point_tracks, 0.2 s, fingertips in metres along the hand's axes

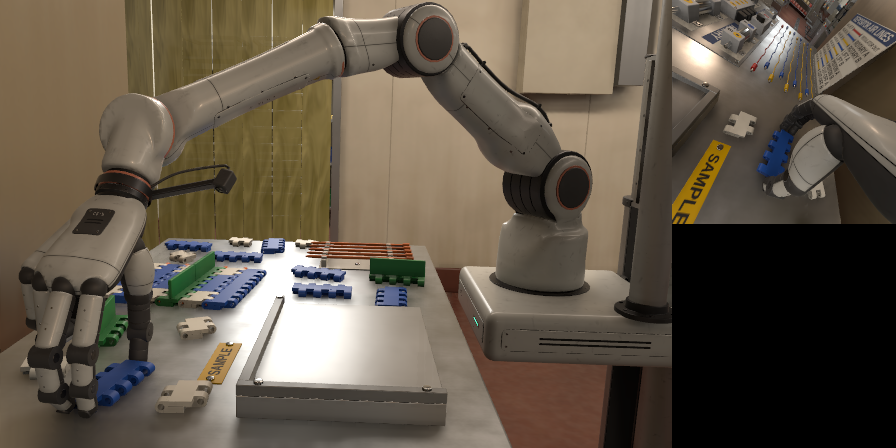R -250 163 684, -2 98 19, -21 18 -96, 100, tips 22 5 176, 34 125 178, 9 127 177, -14 57 94, -30 56 85. Base. Camera 315, 2 -98 -19
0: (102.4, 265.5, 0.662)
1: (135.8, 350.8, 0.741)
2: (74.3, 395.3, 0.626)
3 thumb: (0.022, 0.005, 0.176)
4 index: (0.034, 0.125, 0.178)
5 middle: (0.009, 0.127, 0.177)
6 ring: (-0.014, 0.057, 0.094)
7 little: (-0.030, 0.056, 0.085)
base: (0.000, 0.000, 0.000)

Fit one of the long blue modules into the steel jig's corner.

0: (102.7, 267.9, 0.662)
1: (133.0, 355.1, 0.734)
2: (80.7, 394.0, 0.636)
3 thumb: (0.022, 0.011, 0.176)
4 index: (0.034, 0.124, 0.178)
5 middle: (0.009, 0.124, 0.177)
6 ring: (-0.014, 0.057, 0.093)
7 little: (-0.030, 0.056, 0.083)
